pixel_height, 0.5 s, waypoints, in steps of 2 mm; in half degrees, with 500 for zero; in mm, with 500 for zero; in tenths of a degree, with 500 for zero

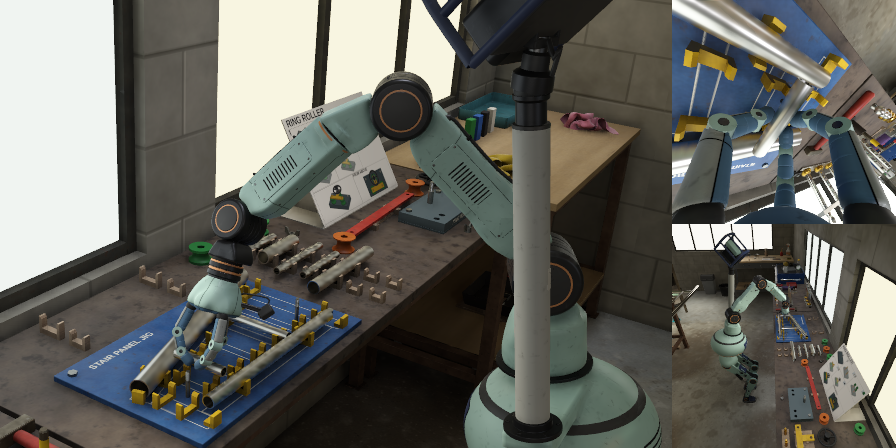R -182 817 1323, -22 89 -40, -45 -46 -77, 17, tips 0 -21 146, 11 9 144, -11 9 143. Base. Camera 1707, 3 38 92, 100 -7 0

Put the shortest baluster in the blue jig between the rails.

R195373431500500498486t500510496i498494498m502494499 B500500500
